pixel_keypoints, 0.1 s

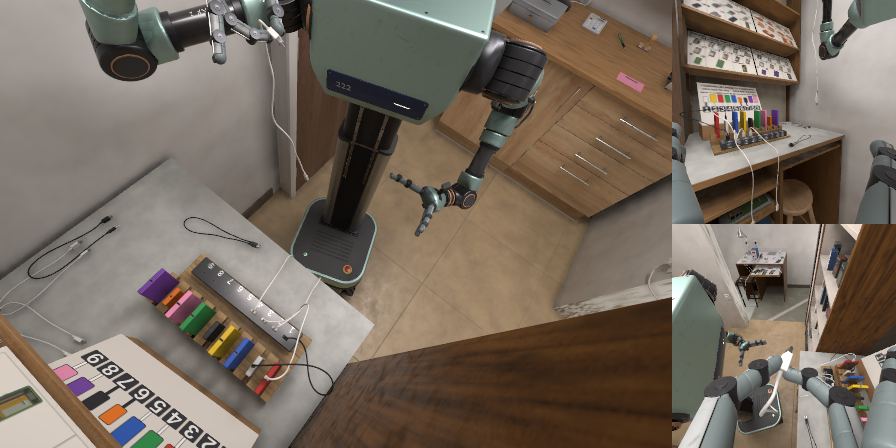R -91 -275 449, 62 65 44, -50 76 -43, 47, tips 0 -10 144, 12 104 128, -12 5 141. L 198 -66 950, -91 11 -40, -29 -86 42, 126, tips 0 96 132, 12 -103 128, -12 -103 128. Base. Camera 1848, 12 -42 -90

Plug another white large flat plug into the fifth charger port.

R394127574471196568456235610t500519489m500480488 L596461500t500500500i500500500m500500500 B500500500
